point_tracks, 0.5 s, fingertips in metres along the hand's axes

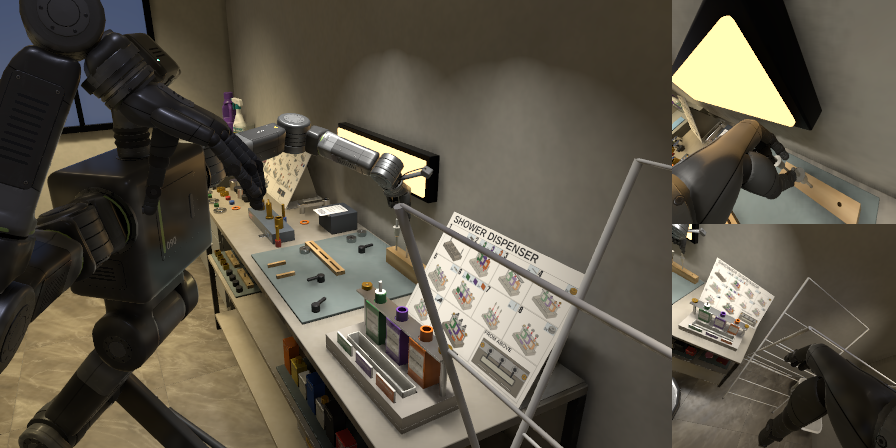R -154 -28 582, 2 93 37, 97 -11 22, 96, tips 15 -12 123, 21 106 124, 4 106 125, -13 107 122, -28 104 102. L 213 -19 1496, 21 88 42, -21 46 -86, 8, tips 15 -31 124, 15 -64 126, 6 -43 74, -9 -40 66, -22 -39 60. Base. Camera 736, -2 -93 -37
0: (188.3, 92.7, 0.537)
1: (149.4, 203.9, 0.570)
2: (252.3, 193.8, 0.595)
3 thumb: (0.015, -0.012, 0.123)
4 index: (0.021, 0.106, 0.124)
5 middle: (0.004, 0.106, 0.125)
6 ring: (-0.013, 0.107, 0.122)
7 little: (-0.028, 0.104, 0.102)
10: (400.0, 179.5, 1.446)
11: (406.1, 218.6, 1.484)
12: (406.9, 214.5, 1.508)
13 thumb: (0.015, -0.031, 0.124)
14 index: (0.015, -0.064, 0.126)
15 middle: (0.006, -0.043, 0.074)
16 ring: (-0.009, -0.040, 0.066)
17 little: (-0.022, -0.039, 0.060)
base: (0.000, 0.000, 0.000)

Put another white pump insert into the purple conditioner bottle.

0: (188.4, 92.7, 0.537)
1: (149.6, 203.9, 0.570)
2: (252.4, 193.7, 0.595)
10: (399.7, 189.5, 1.458)
11: (405.6, 228.1, 1.496)
12: (406.5, 223.8, 1.520)
13 thumb: (0.016, -0.031, 0.124)
16 ring: (-0.009, -0.040, 0.065)
17 little: (-0.021, -0.039, 0.059)
